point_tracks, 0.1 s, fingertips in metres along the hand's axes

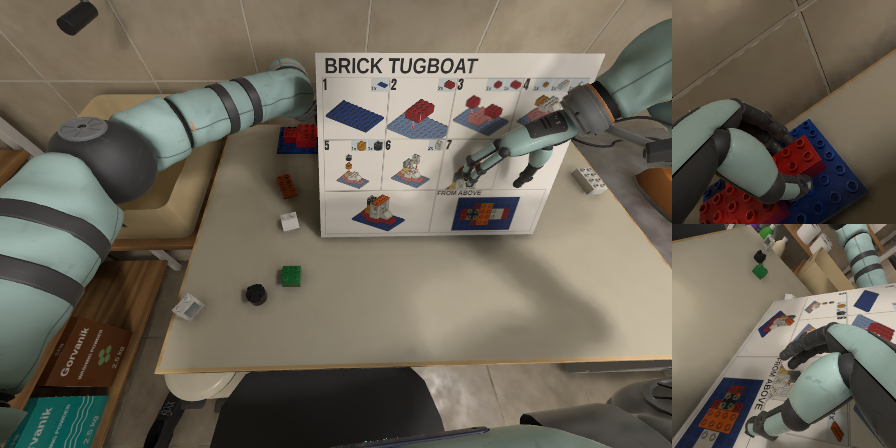R 257 -70 413, -2 54 84, -100 -6 2, 64, tips 12 0 105, 17 78 106, 3 77 106. L -25 -228 636, 26 51 82, 2 85 -53, 32, tips 13 -16 104, 19 -60 105, 3 -61 105. Base. Camera 1336, 1 -54 -84
0: (546.9, 112.4, 0.312)
1: (520.3, 181.3, 0.412)
2: (467.5, 178.2, 0.414)
3 thumb: (0.012, 0.000, 0.105)
4 index: (0.017, 0.078, 0.106)
5 middle: (0.003, 0.077, 0.106)
10: (308.2, 85.5, 0.538)
11: (324.8, 138.4, 0.622)
12: (324.9, 124.8, 0.650)
13 thumb: (0.013, -0.016, 0.104)
14 index: (0.019, -0.060, 0.105)
15 middle: (0.003, -0.061, 0.105)
base: (0.000, 0.000, 0.000)

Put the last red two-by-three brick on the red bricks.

0: (546.7, 112.5, 0.312)
1: (520.2, 181.3, 0.412)
2: (467.4, 178.2, 0.414)
10: (308.1, 84.6, 0.536)
11: (324.7, 139.3, 0.618)
12: (324.8, 122.7, 0.652)
13 thumb: (0.013, -0.010, 0.104)
14 index: (0.019, -0.066, 0.105)
15 middle: (0.003, -0.067, 0.105)
